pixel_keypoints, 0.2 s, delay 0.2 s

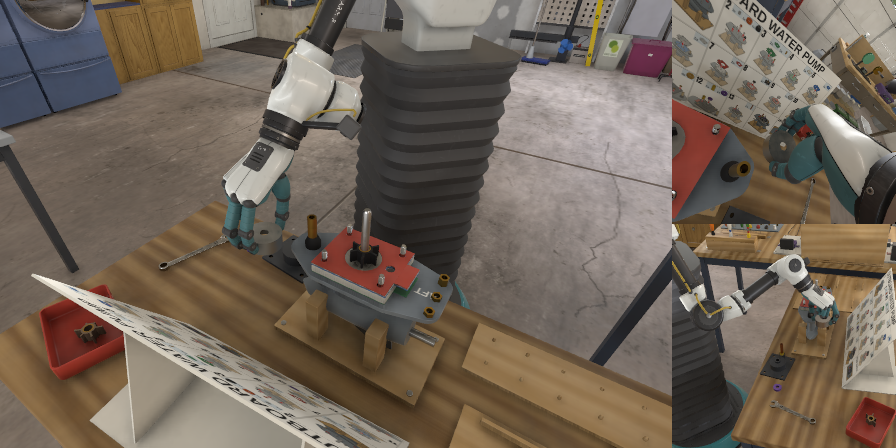R -109 15 566, -4 80 60, -61 46 -64, 46, tips 14 16 124, 24 77 125, 6 77 125, -10 43 56, -22 42 51. Base. Camera 562, 1 -79 -61

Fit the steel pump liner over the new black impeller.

R483339351495457369473483374t502522495i499488498m500489497r500500500l501499501 B500500500
